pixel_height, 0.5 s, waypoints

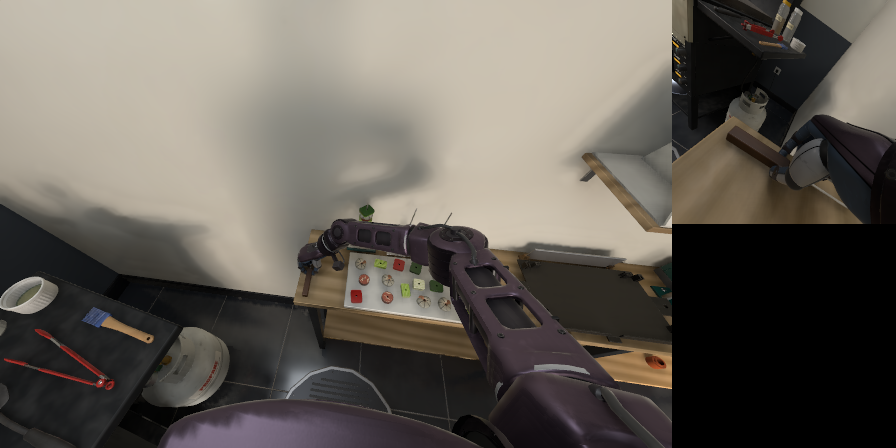R -81 634 312, -5 98 -17, -99 -2 13, 4, tips 13 28 104, 13 51 105, 6 37 60, -8 34 53, -18 33 48. Base. Head 8 52. Camera 648, 0 79 62, 100 0 0

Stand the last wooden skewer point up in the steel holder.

R309266044503499500496t503522491i504479491m500500494r499500496l500500497 B500500500
